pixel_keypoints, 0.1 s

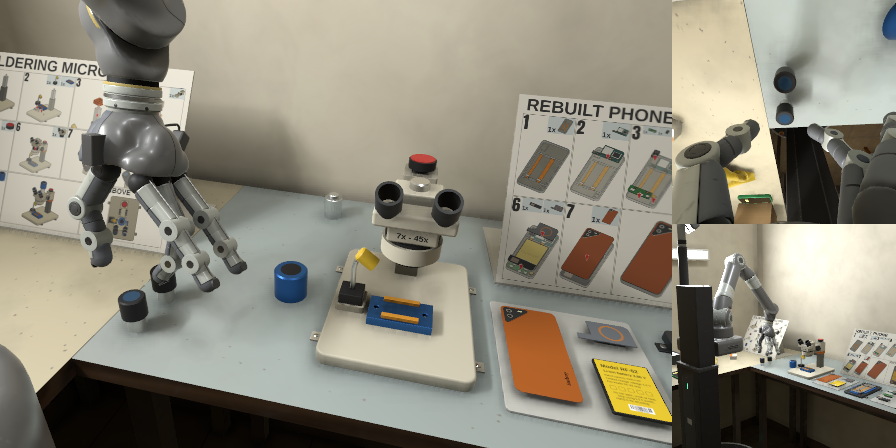R -248 42 548, -13 96 26, 95 20 -26, 65, tips 0 -46 176, 30 124 157, 0 43 178, -30 124 157. Base. Camera 407, 5 -88 -47

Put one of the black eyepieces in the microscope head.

R297409502270544501325565503t500501500i500500500m500499500r500501499 B500500500
